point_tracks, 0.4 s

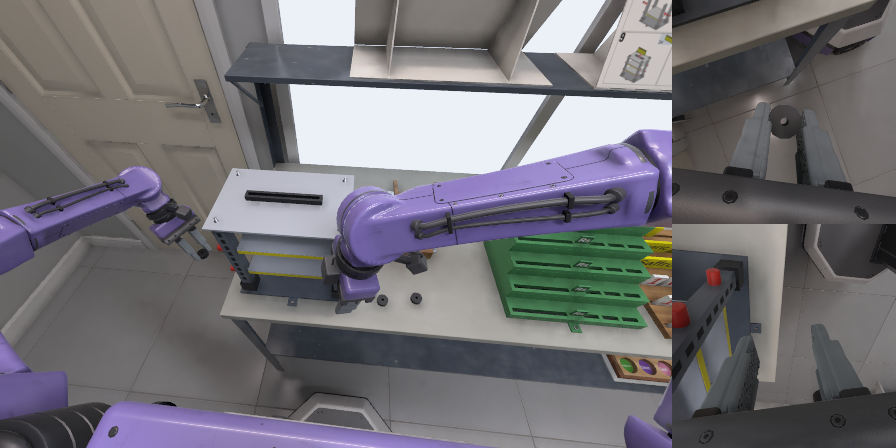R 9 124 476, -17 59 79, 17 81 -57, 47. L -364 73 713, 36 75 55, -57 65 -51, 25. Base. Head 6 52. Camera 653, 0 -62 -78
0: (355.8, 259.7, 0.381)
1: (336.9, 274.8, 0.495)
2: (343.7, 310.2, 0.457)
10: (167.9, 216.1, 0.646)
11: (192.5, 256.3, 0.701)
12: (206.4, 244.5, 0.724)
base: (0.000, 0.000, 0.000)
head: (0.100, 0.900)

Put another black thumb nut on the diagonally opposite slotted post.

0: (386.2, 266.2, 0.470)
1: (367.7, 279.4, 0.583)
2: (381.4, 307.6, 0.546)
10: (168.0, 216.0, 0.646)
11: (194.1, 254.9, 0.703)
12: (205.0, 245.7, 0.722)
